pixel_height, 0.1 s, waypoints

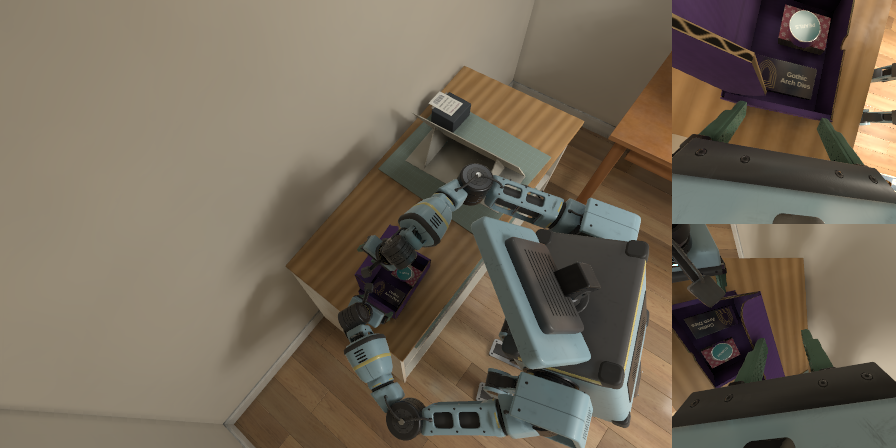R -103 1284 512, -47 82 33, -67 -57 47, 48. L -97 1485 401, 28 88 39, 81 0 -58, 100. Base. Camera 1562, -14 89 43, 99 16 0

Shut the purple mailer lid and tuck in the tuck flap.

R366253276500500500500 L376306066498500502501 B500500500
